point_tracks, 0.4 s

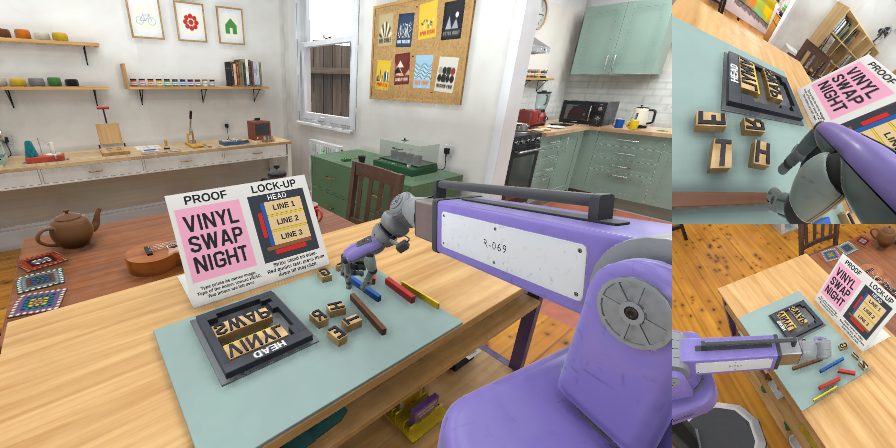R 50 153 872, -2 92 38, -100 -5 6, 5, tips 15 30 122, 15 65 123, 6 36 87, -9 31 79, -18 32 70. Base. Camera 550, 1 -92 -38
0: (357.0, 240.9, 0.826)
1: (360.0, 284.4, 0.871)
2: (350.0, 283.9, 0.873)
3: (0.015, 0.030, 0.122)
4: (0.015, 0.065, 0.123)
5: (0.006, 0.036, 0.087)
6: (-0.009, 0.031, 0.079)
7: (-0.018, 0.032, 0.070)
base: (0.000, 0.000, 0.000)

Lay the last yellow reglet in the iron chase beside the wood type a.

0: (403.9, 235.9, 0.861)
1: (403.7, 277.0, 0.910)
2: (396.3, 278.7, 0.902)
3: (0.015, 0.032, 0.122)
4: (0.016, 0.063, 0.122)
6: (-0.009, 0.031, 0.077)
7: (-0.018, 0.032, 0.071)
